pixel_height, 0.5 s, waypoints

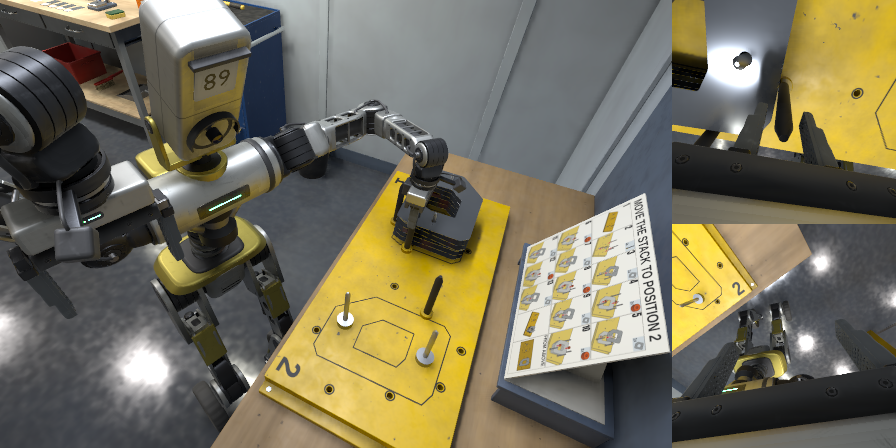R -224 348 260, 0 100 0, -74 0 -68, 110. L 239 688 725, 0 100 0, -45 0 -89, 38. Base. Camera 814, 3 70 71, 100 -4 0

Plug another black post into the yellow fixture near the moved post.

R123274465 L413220118499500501462 B500500500
